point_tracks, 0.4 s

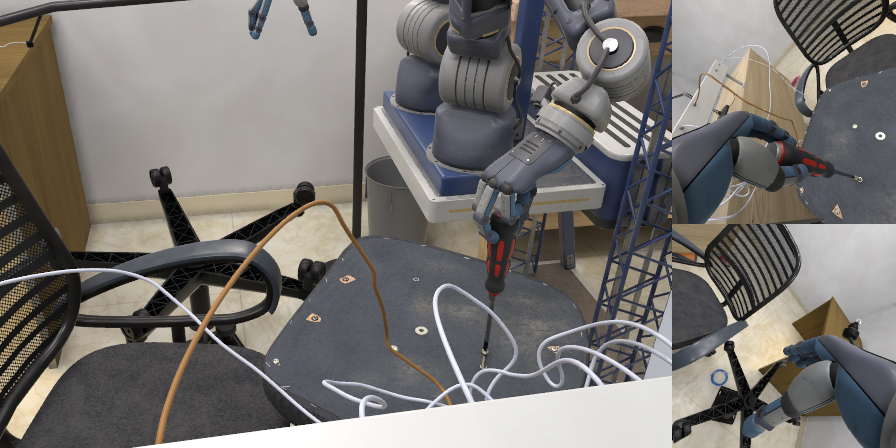R -91 -337 1220, 0 86 51, -98 9 -16, 81, tips 13 -10 103, 18 89 104, 3 90 105, -11 90 102. L 190 4 804, -4 87 49, 89 -19 41, 21, tips 13 -20 104, 19 -53 105, 5 -55 105, -8 -36 47. Camera 1289, 1 -86 -51
0: (280.5, -41.6, 1.158)
1: (311.4, 29.2, 1.228)
2: (254.2, 31.9, 1.212)
3: (0.013, -0.010, 0.103)
4: (0.018, 0.089, 0.104)
5: (0.003, 0.090, 0.105)
6: (-0.011, 0.090, 0.102)
10: (517.4, 128.9, 0.746)
11: (514.1, 223.2, 0.812)
12: (485.6, 230.0, 0.795)
13: (0.013, -0.020, 0.104)
14: (0.019, -0.053, 0.105)
15: (0.005, -0.055, 0.105)
16: (-0.008, -0.036, 0.047)

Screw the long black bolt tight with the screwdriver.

0: (280.6, -41.5, 1.158)
1: (311.4, 29.4, 1.228)
2: (254.2, 31.9, 1.212)
10: (515.4, 129.7, 0.748)
11: (504.1, 223.4, 0.814)
12: (497.3, 232.8, 0.794)
13: (0.014, -0.042, 0.097)
14: (0.018, -0.046, 0.103)
15: (0.005, -0.041, 0.098)
